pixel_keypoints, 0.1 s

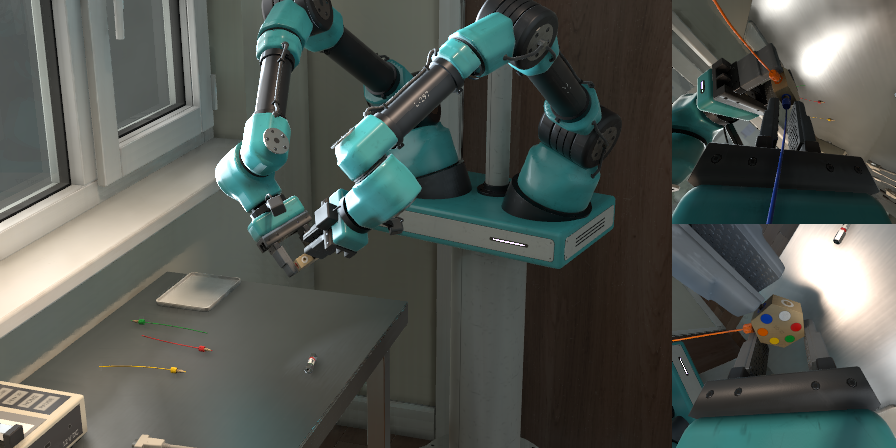R -57 63 1945, 55 83 -7, -80 49 -35, 45. L -33 35 1887, -62 48 63, 7 83 -56, 15. Camera 1611, -2 -94 -34

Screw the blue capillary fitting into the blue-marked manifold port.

R429467500479541499454565501 L525483499485548501476520496
